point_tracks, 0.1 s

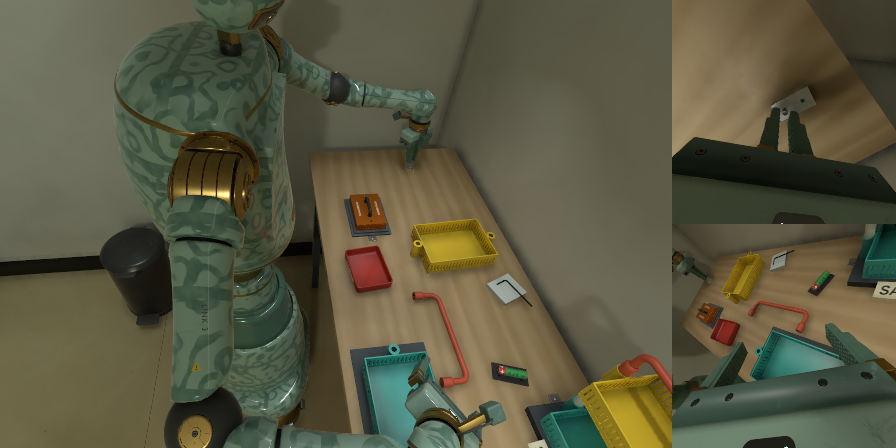R 198 292 684, 37 -6 93, 66 72 -21, 110. L 264 -232 1367, -5 70 72, 77 -43 47, 13. Base. Camera 861, 7 -68 -73
0: (439.2, 426.8, 0.573)
1: (421.4, 360.0, 0.698)
2: (474.9, 420.0, 0.670)
10: (417.2, 127.1, 1.281)
11: (413.4, 155.2, 1.375)
12: (407.0, 158.5, 1.359)
base: (0.000, 0.000, 0.000)

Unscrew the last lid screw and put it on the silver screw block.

0: (438.9, 426.7, 0.573)
1: (421.1, 359.9, 0.698)
2: (474.7, 419.9, 0.670)
10: (416.1, 123.8, 1.259)
11: (413.2, 153.9, 1.349)
12: (404.4, 154.8, 1.341)
